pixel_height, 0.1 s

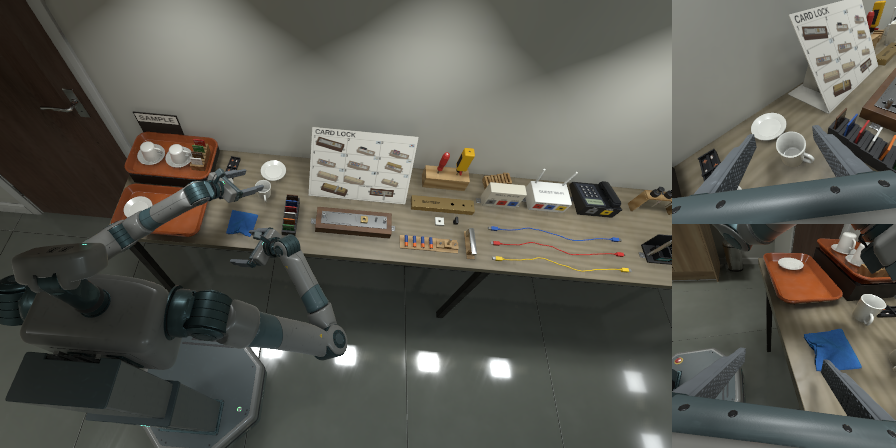R -269 1358 649, -68 66 30, 41 1 91, 126. L -258 1289 910, 58 53 62, 73 0 -69, 94. Base. Camera 1427, 5 87 49, 100 -6 0

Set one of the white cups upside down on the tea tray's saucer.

R252252057499511498500 L256181120501501499500 B500500500
